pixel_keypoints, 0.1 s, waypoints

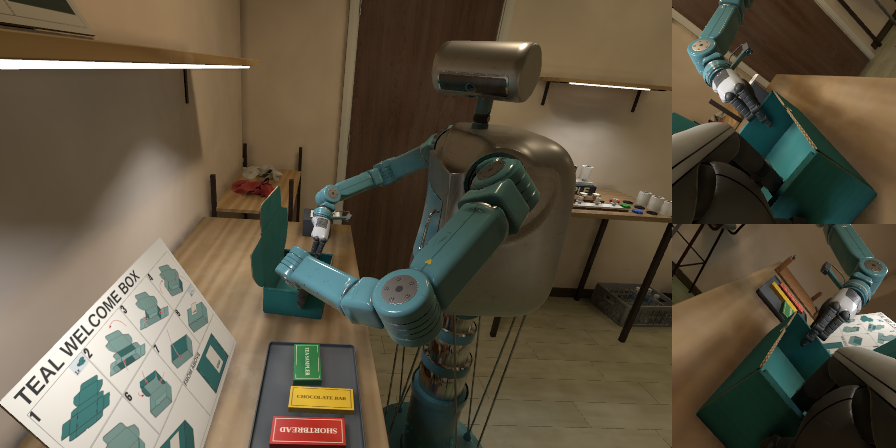R -65 117 1204, -24 96 17, -6 16 -99, 0, tips 15 37 124, 16 55 125, 7 45 62. L -88 193 987, -19 80 56, -15 54 -83, 3, tips 15 -34 124, 16 -58 125, 7 -45 63. Base. Camera 611, 7 -92 -38

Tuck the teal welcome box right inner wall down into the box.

R487502503479555503478558503t504527487i506472485m500499502 L473521478464586467467569487t500515500i499484500m500501506 B500500500
